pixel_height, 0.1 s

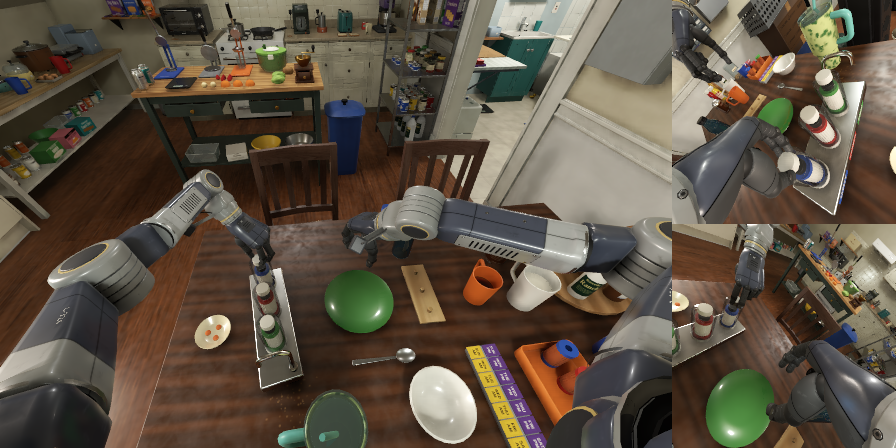R 57 488 388, 0 100 0, -56 0 83, 56, tips 16 11 125, 24 83 126, 6 82 126, -10 40 66, -22 39 59. L -221 594 450, 0 100 0, -92 0 38, 23, tips 13 -26 124, 24 -63 125, 5 -65 125, -10 -43 56, -22 -42 51. Base. Camera 778, 0 71 70, 100 0 0

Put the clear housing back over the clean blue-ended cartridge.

R359251289500500500500t500500500i500501500m500500500r500500500l500500500 L257257183501500500486t500491498i499504499m500505499r500500500l500500500 B500500500
